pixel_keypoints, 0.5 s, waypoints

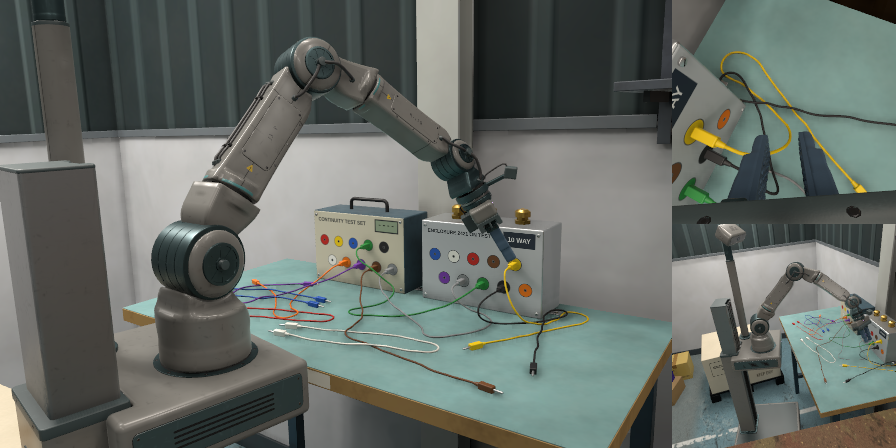R 353 60 1187, 53 85 8, -16 19 -97, 24. Base. Camera 450, -4 -98 -18

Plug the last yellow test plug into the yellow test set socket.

R643466516673541484663548494 B501500501
